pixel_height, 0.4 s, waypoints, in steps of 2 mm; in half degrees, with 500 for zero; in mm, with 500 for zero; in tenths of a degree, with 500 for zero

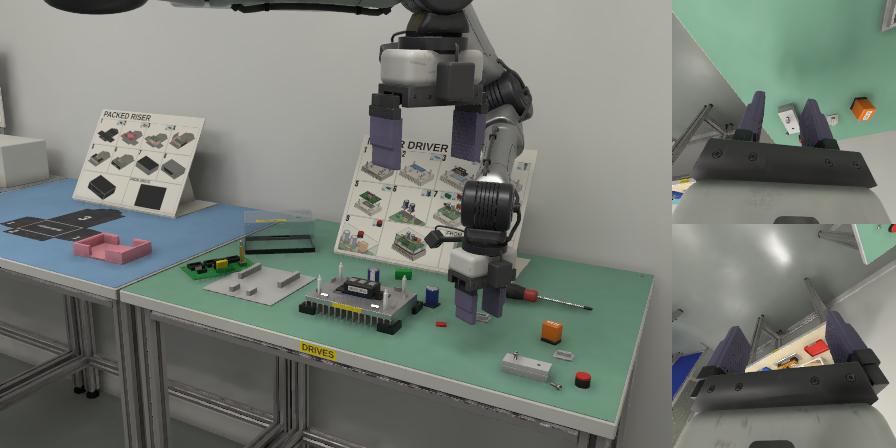R 98 117 679, 0 100 0, 86 0 50, 94. L 233 418 959, 0 100 1, 86 -1 50, 44. Base. Camera 1349, 0 28 96, 100 -1 0

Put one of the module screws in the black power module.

R426151616 L523336457499520500500 B500500500
